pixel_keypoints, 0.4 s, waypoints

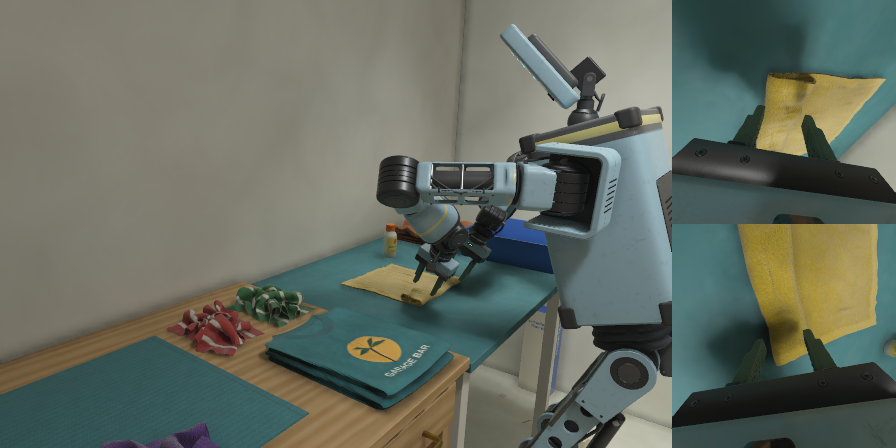R 373 149 1642, -46 82 33, -69 -57 45, 53. L 261 177 1516, -23 76 61, -71 -56 43, 52. Base. Camera 1381, 2 -97 -24

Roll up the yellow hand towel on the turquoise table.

R629531514623588505606576506 L595555511579597504598611503 B500500500
